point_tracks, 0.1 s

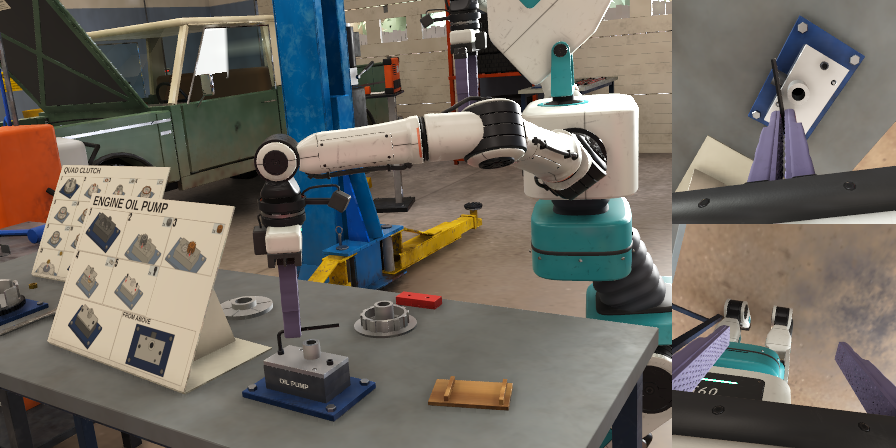R 303 -271 1627, 10 97 24, 32 -25 91, 128. L -65 155 1073, 6 96 27, 4 27 -96, 4. Base. Camera 493, -10 -97 -24
0: (465.0, 50.2, 1.599)
1: (462.6, 107.6, 1.560)
2: (472.5, 100.9, 1.695)
10: (285.2, 250.6, 1.040)
11: (291.4, 329.7, 1.062)
12: (291.6, 323.1, 1.085)
base: (0.000, 0.000, 0.000)

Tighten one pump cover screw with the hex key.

0: (464.9, 50.2, 1.599)
1: (462.6, 107.6, 1.559)
2: (472.5, 100.9, 1.694)
10: (284.5, 251.1, 1.038)
11: (290.4, 329.7, 1.062)
12: (292.1, 324.1, 1.081)
